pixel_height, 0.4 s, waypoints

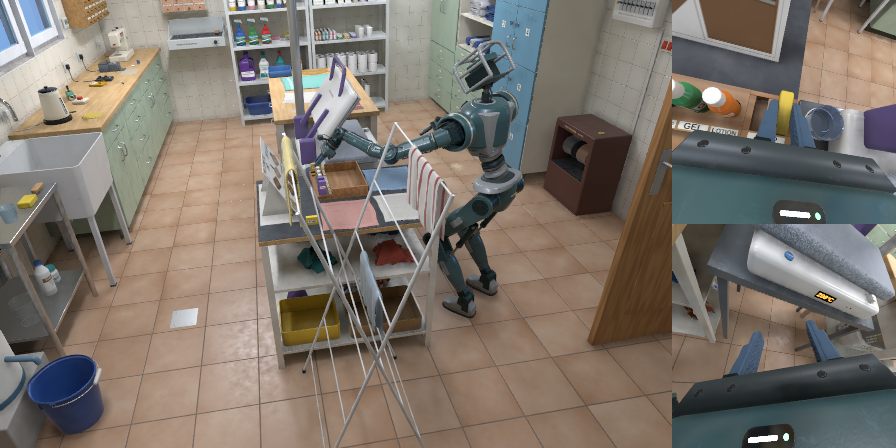R 469 1073 2652, -81 58 9, -32 -58 75, 60. L -152 1056 2325, -67 74 -10, -15 -1 99, 18. Base. Camera 1134, -2 52 85, 100 4 0

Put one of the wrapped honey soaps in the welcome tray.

R423138060500500501500 L315164068500500500497 B500500500
